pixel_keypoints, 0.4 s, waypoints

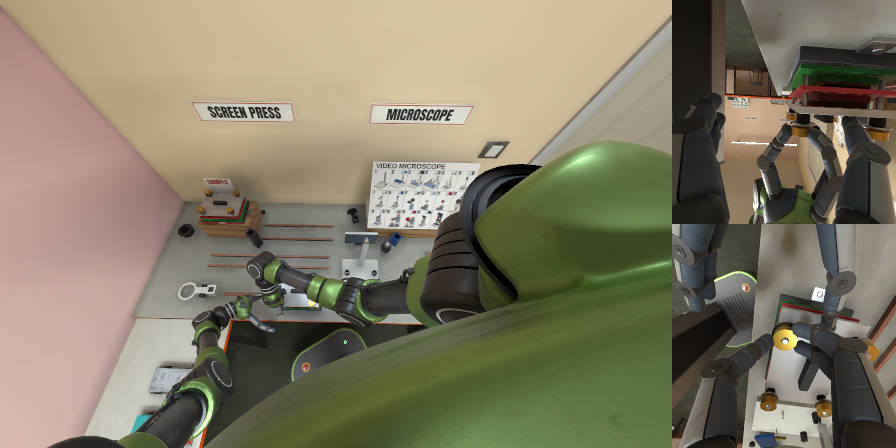R -223 311 891, 0 52 85, -28 -82 50, 19, tips 0 -19 145, 12 17 146, -12 18 146. L -250 345 902, 92 22 33, 3 -87 50, 126, tips 0 75 145, 12 -74 147, -12 -74 147. Base. Camera 1021, 0 -52 -85

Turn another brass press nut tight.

R436603501443619506444612496t500532483i500476489m500475489 L406622502440602500434654504t500498501i500500500m500500500 B500500500
